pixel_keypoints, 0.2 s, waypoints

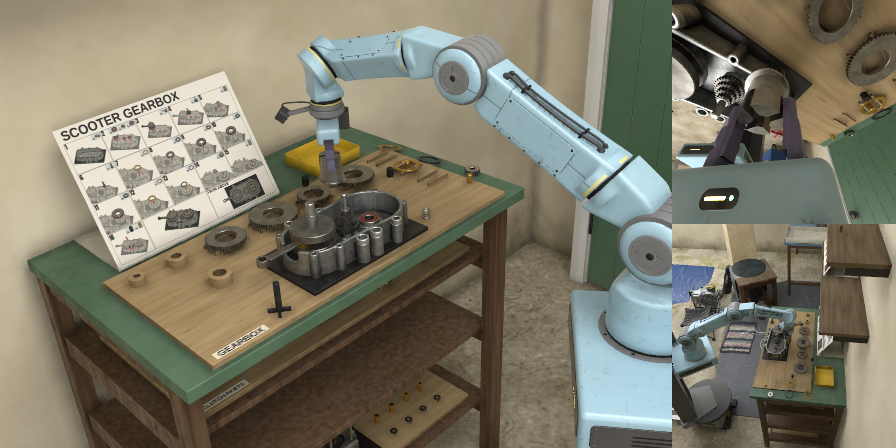R -12 -142 1626, 7 86 51, -2 -51 86, 43. Camera 847, -8 -86 -50

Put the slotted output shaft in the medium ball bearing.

R499314490506406492501390487
